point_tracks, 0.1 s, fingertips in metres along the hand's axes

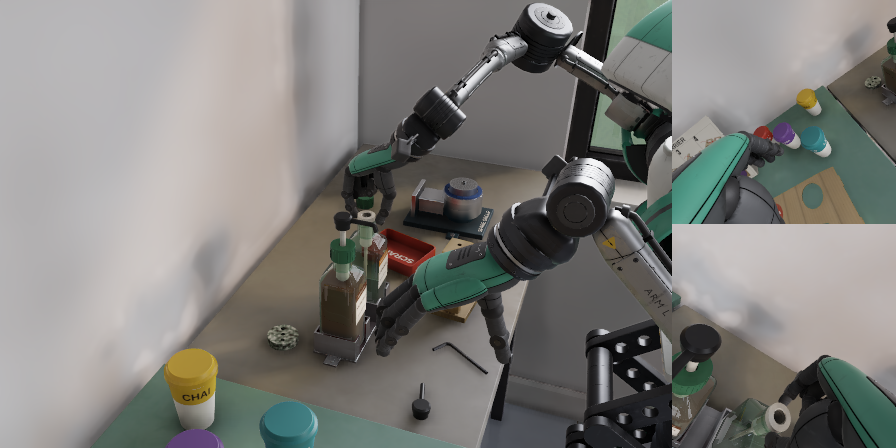R 51 -17 1259, -3 87 50, -89 -25 38, 19, tips 15 23 124, 15 68 126, 6 45 63, -10 43 56, -22 42 51. L 114 122 782, 0 86 51, 96 14 -25, 96, tips 15 12 123, 21 -106 124, 4 -106 125, -13 -107 122, -28 -104 102. Base. Camera 818, 0 -86 -51
0: (368.9, 146.8, 1.199)
1: (376.0, 215.6, 1.252)
2: (355.0, 210.0, 1.267)
3 thumb: (0.015, 0.023, 0.124)
4 index: (0.015, 0.068, 0.126)
5 middle: (0.006, 0.045, 0.063)
6 ring: (-0.010, 0.043, 0.056)
7 little: (-0.022, 0.042, 0.051)
10: (454.2, 242.8, 0.721)
11: (502.2, 351.8, 0.767)
12: (390.6, 331.3, 0.796)
13 thumb: (0.015, 0.012, 0.123)
14 index: (0.021, -0.106, 0.124)
15 middle: (0.004, -0.106, 0.125)
16 ring: (-0.013, -0.107, 0.122)
17 little: (-0.028, -0.104, 0.102)
base: (0.000, 0.000, 0.000)

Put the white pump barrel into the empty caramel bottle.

0: (372.9, 136.9, 1.192)
1: (381.1, 206.9, 1.244)
2: (357.2, 200.7, 1.261)
3 thumb: (0.015, 0.020, 0.124)
4 index: (0.015, 0.073, 0.126)
5 middle: (0.006, 0.044, 0.069)
6 ring: (-0.010, 0.041, 0.060)
7 little: (-0.022, 0.040, 0.054)
10: (454.7, 242.6, 0.721)
11: (502.5, 351.6, 0.767)
12: (391.0, 331.0, 0.796)
